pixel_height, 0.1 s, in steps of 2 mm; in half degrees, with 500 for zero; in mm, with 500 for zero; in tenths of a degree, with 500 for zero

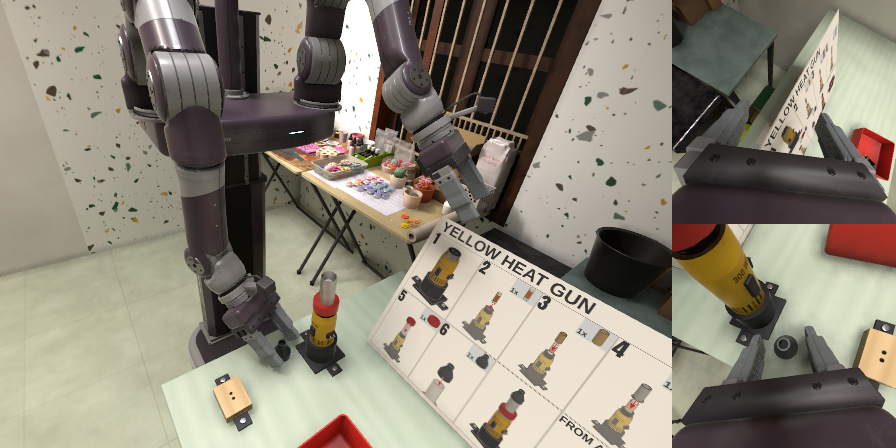R -46 537 418, 63 73 -24, -36 0 -93, 57. L 263 239 506, 61 70 -36, -51 1 -86, 94. Base. Camera 1363, 5 52 85, 99 -10 0

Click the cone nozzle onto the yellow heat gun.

R282347411500500500500 L473201562500500500500 B500500500
